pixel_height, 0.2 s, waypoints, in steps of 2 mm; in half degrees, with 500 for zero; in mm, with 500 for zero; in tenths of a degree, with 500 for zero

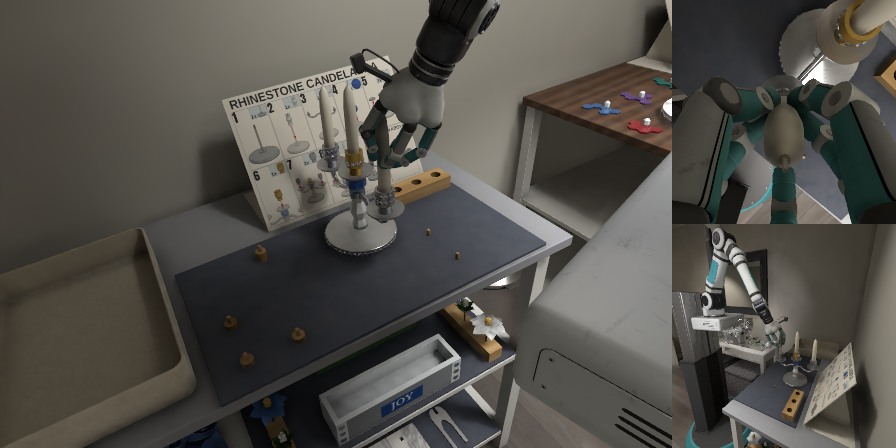R 44 354 667, -42 89 17, 89 36 29, 18, tips 0 -18 147, 16 -5 147, 9 13 147, -10 14 147, -16 -5 147. Base. Camera 1437, -6 59 81, 99 10 0

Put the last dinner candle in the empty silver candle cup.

R384161535500500500486t500511494i483505490m488483488r514482486l518506489 B500500500
